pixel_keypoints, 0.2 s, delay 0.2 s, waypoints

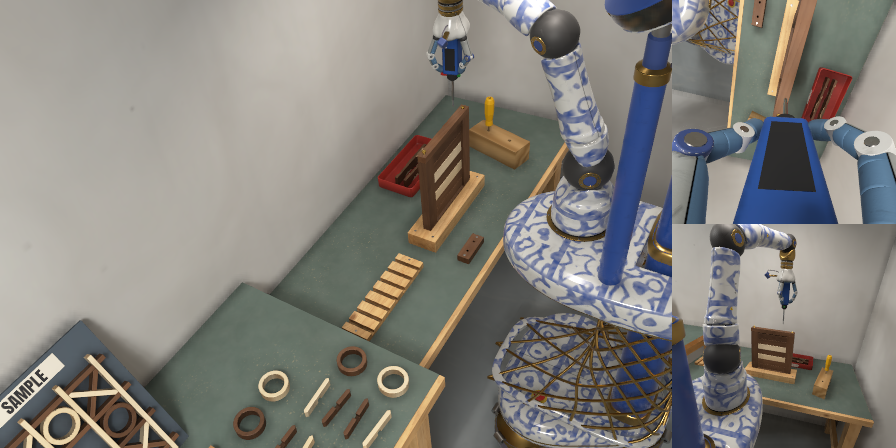R 300 -409 1675, 16 70 70, -63 -47 61, 40, tips 0 -28 146, 25 17 146, -24 11 146. Base. Camera 1395, -15 -71 -69

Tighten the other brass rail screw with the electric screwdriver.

R594224465602294468591284464t501526487i474473481m528487484 B500500500
